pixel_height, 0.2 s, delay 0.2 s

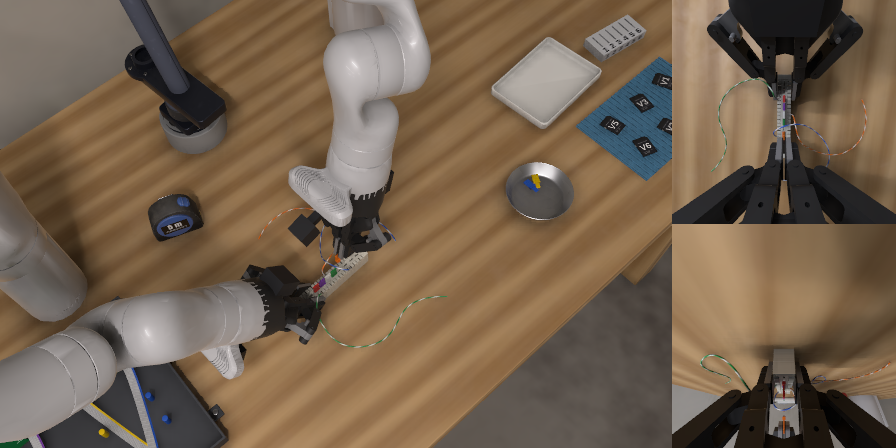R -99 918 381, 45 78 43, -69 0 73, 19. L -42 859 435, -15 98 -15, -69 0 72, 1. Camera 948, -6 88 47, 100 6 0

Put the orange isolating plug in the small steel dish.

R305301019499501502481 L370221108500500500499
